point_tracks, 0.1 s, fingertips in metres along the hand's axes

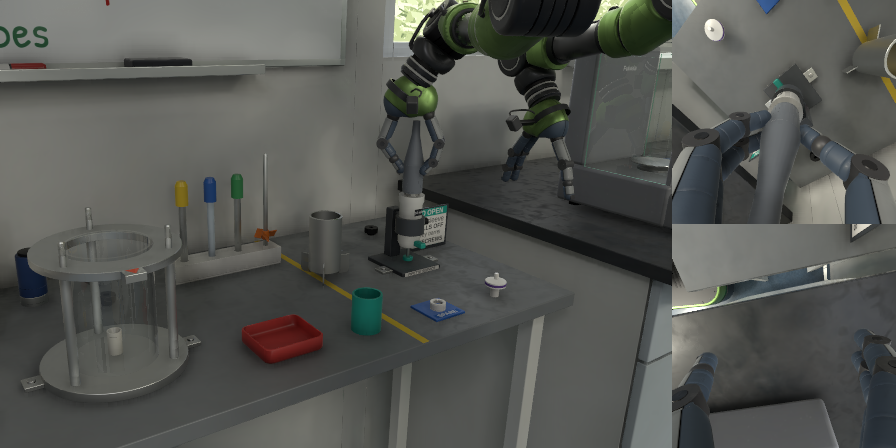R 379 -79 1236, -3 95 30, -49 -28 83, 126, tips 0 -75 146, 12 74 147, -12 74 147. L 132 -101 1146, 6 95 29, -98 0 17, 24, tips 0 20 144, 12 -20 146, -12 -21 146. Base. Camera 436, 3 -95 -31
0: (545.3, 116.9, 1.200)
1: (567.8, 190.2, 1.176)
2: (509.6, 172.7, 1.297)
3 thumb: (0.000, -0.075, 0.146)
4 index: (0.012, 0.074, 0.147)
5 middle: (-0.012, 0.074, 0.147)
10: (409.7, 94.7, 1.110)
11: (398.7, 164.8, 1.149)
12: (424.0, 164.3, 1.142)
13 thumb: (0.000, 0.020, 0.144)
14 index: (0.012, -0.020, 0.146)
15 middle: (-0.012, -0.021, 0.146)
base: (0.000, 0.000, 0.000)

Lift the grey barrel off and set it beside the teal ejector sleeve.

0: (545.4, 116.9, 1.200)
1: (567.9, 190.2, 1.176)
2: (509.8, 172.7, 1.297)
10: (409.1, 94.3, 1.102)
11: (404.7, 165.1, 1.139)
12: (418.6, 161.8, 1.151)
13 thumb: (0.000, -0.019, 0.119)
14 index: (0.012, 0.014, 0.129)
15 middle: (-0.012, 0.013, 0.130)
